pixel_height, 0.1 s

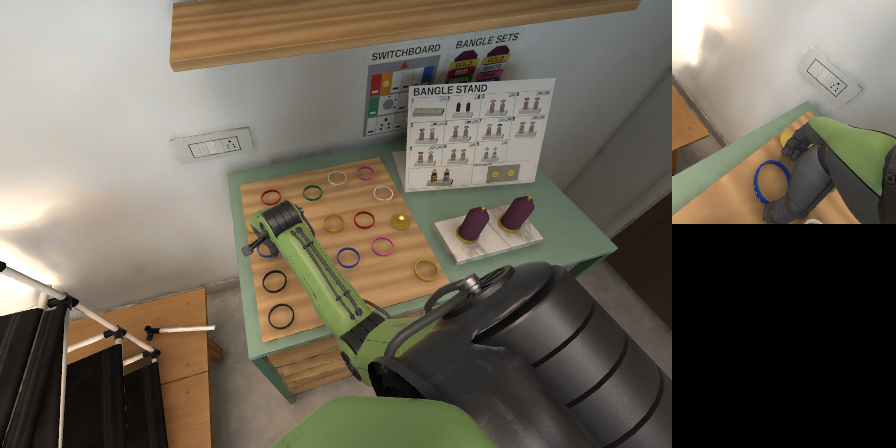R -180 672 444, -1 100 1, -57 -1 82, 69, tips 15 6 125, 21 90 126, 4 91 125, -12 90 122. Base. Head -37 53. Camera 707, 0 80 60, 100 0 0

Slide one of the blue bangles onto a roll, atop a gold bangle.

R267243026500500500496t500501500i500496500m500495500r500497500 B500500500
